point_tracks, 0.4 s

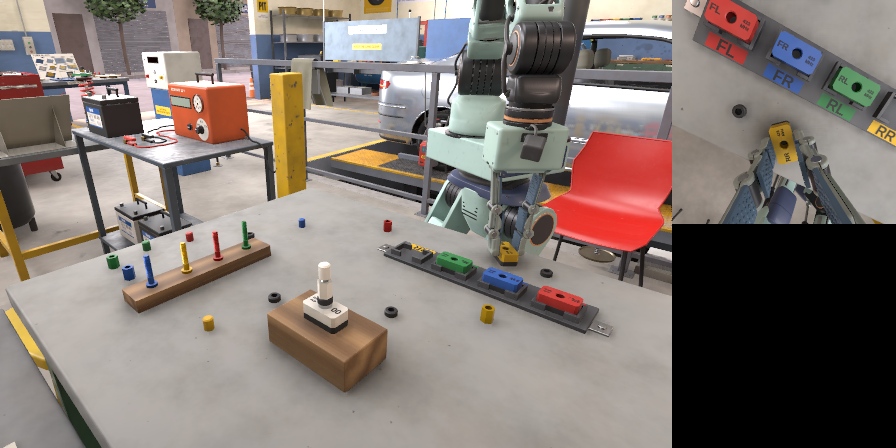R 270 26 663, 1 92 39, -100 0 1, 25. Base. Camera 1201, -1 -92 -39
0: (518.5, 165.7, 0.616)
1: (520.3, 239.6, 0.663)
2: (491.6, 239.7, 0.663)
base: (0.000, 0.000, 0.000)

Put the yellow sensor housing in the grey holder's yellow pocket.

0: (518.3, 151.3, 0.607)
1: (511.4, 227.2, 0.654)
2: (498.3, 226.9, 0.655)
